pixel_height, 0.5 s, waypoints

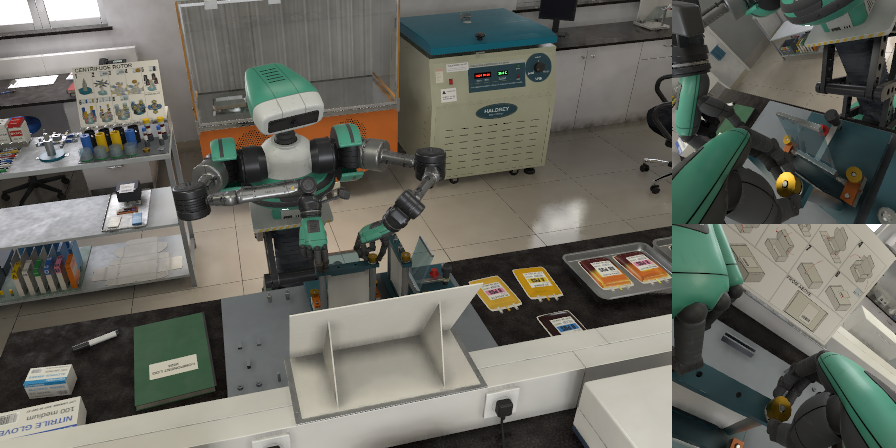R -82 962 1349, 1 100 0, 12 0 -99, 21, tips 15 29 124, 24 65 125, 6 64 125, -10 41 57, -21 41 52. L 67 963 1379, -1 100 0, 95 1 -31, 20, tips 16 -29 124, 24 -65 125, 6 -65 125, -10 -42 56, -22 -42 51. Base. Camera 1187, -2 52 85, 100 4 0

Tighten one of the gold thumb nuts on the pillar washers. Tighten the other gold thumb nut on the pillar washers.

R320263225500450500505t500498500i500503500m500502500r500500500l500500500 L372255224501449499504t500502500i500497500m500497500r500501500l500500500 B500500500
